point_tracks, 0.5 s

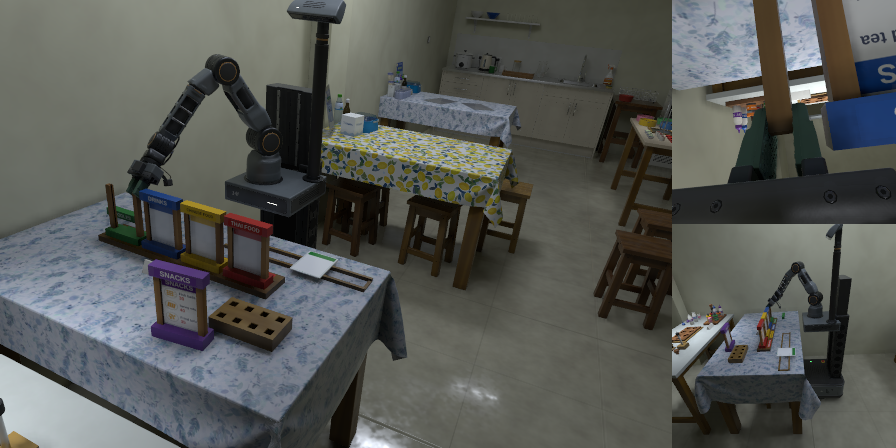R -671 -107 1588, -35 89 -30, 91 24 -35, 17. Base. Camera 839, 8 -90 -42
0: (150.9, 160.5, 1.623)
1: (129.9, 189.8, 1.594)
2: (138.3, 192.2, 1.581)
base: (0.000, 0.000, 0.000)

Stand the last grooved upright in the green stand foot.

0: (151.1, 161.6, 1.625)
1: (128.8, 190.4, 1.598)
2: (139.7, 193.6, 1.581)
